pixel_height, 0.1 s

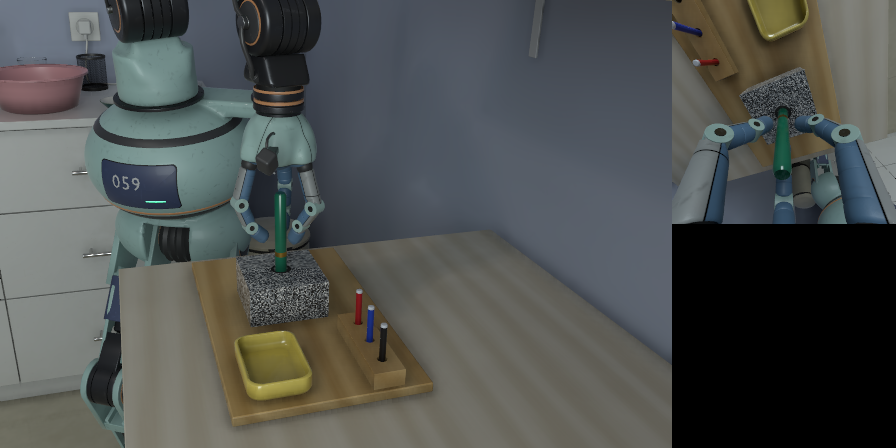R -63 328 781, 0 100 0, -83 0 56, 29, tips 0 -23 146, 20 11 146, -20 11 146. Base. Camera 446, 1 38 93, 100 -2 0

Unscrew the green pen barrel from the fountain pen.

R279227119500500500498t500502500i498499500m502499500 B500500500
